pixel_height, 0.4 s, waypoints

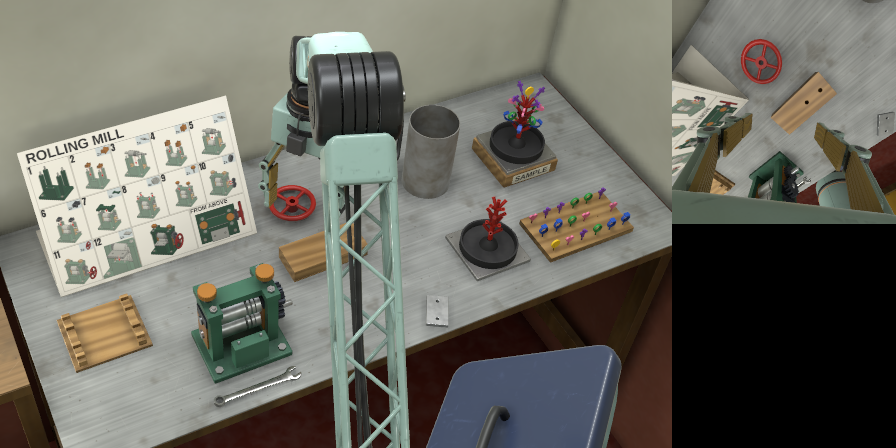R -6 1469 1369, -5 99 -13, 90 -1 -43, 122. Base. Camera 1611, 3 74 67, 100 -4 0

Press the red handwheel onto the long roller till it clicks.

R300202112483562516500 B500500500
